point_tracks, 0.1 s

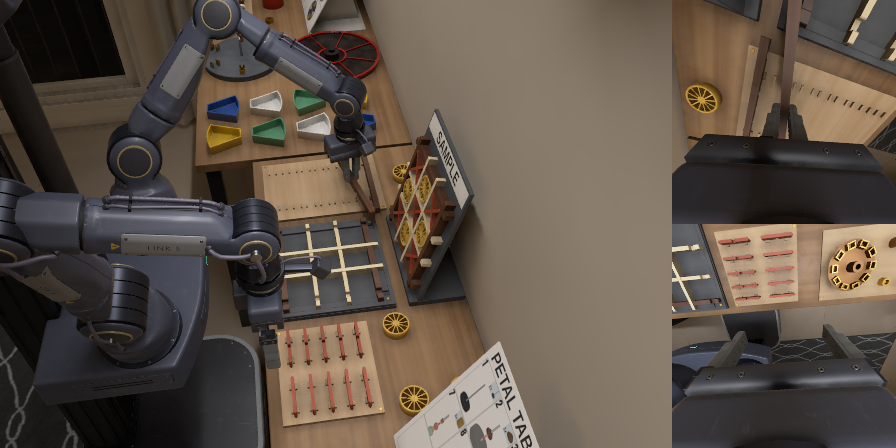R -103 166 1008, 3 70 72, 13 71 -69, 110. L 36 -116 1519, 4 68 73, -94 28 -21, 11. Base. Camera 1073, -3 -70 -72
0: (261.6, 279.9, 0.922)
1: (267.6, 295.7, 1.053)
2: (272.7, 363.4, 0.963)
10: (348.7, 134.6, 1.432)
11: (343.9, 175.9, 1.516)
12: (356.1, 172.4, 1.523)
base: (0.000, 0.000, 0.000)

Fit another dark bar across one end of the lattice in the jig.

0: (261.6, 280.0, 0.922)
1: (267.7, 295.8, 1.053)
2: (272.8, 363.5, 0.963)
10: (345.4, 144.8, 1.407)
11: (343.4, 186.0, 1.491)
12: (350.9, 182.9, 1.497)
